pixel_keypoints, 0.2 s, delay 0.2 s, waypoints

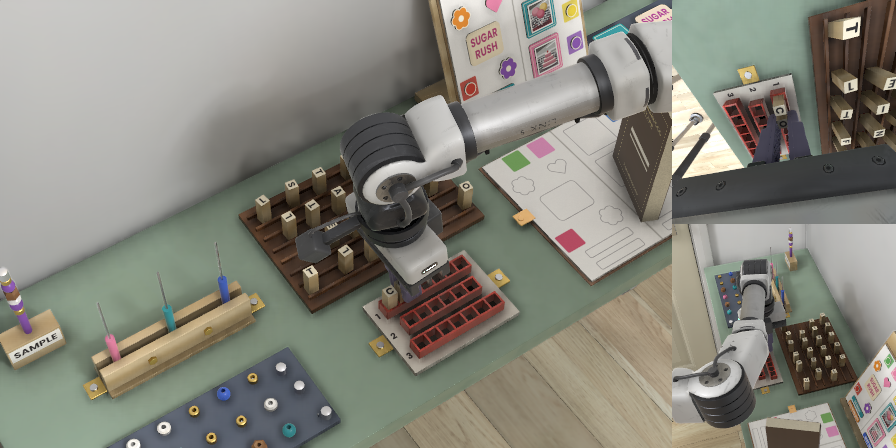R 73 63 1184, 14 54 83, -54 -66 52, 11. Camera 1769, -2 -61 -79

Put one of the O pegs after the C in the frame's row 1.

R557497503579609500557570505
